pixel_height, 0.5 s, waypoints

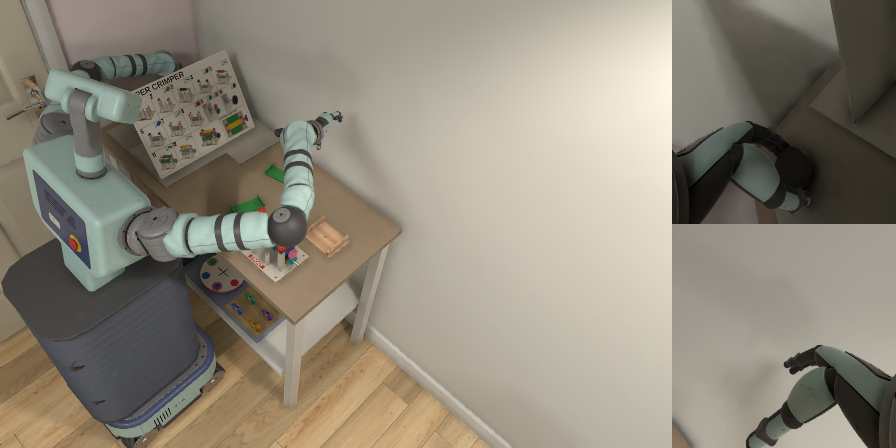R 73 1050 1176, 27 88 40, 49 -48 73, 81, tips 13 -10 103, 18 89 104, 3 90 105. L -412 1337 1655, 0 100 0, -73 0 -68, 55, tips 13 -6 105, 20 -73 105, 5 -73 105. Base. Camera 1363, 7 78 62, 100 -9 0

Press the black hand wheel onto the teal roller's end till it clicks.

R327132313i500500500 L194094026500500500476t500493500i500507500m500507500 B500500500
